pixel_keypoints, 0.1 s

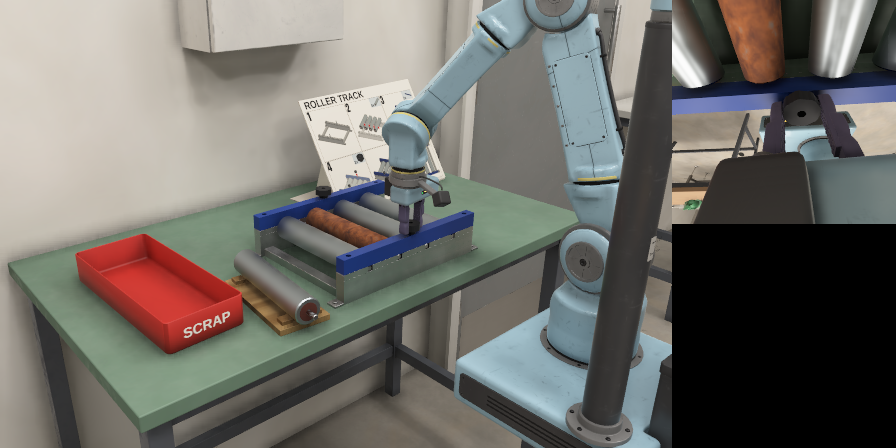R 134 5 1249, 1 92 39, 67 -29 68, 34. Base. Camera 589, -1 -93 -38

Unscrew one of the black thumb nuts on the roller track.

R574415497571507505572501490 B500500500
